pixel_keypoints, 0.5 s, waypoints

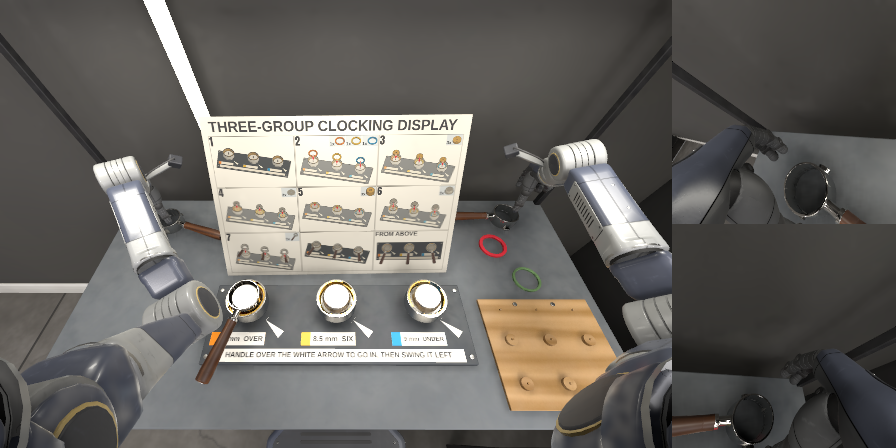R 487 -76 750, 0 60 80, 52 -68 51, 83, tips 15 -2 125, 24 96 126, 6 96 126, -10 40 66, -21 39 60. L -475 -41 765, 0 60 80, 68 58 -44, 83, tips 15 2 124, 24 -96 126, 6 -95 126, -10 -40 66, -22 -39 60. Base. Head 0 53. Camera 657, 0 -60 -80

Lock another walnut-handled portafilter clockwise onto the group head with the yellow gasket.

R708403499t500500500i500500500m500500500r500501499l500500500 L310445558340503556325476547t500499500i500501500m500501500r500500500l500500500 B500500500
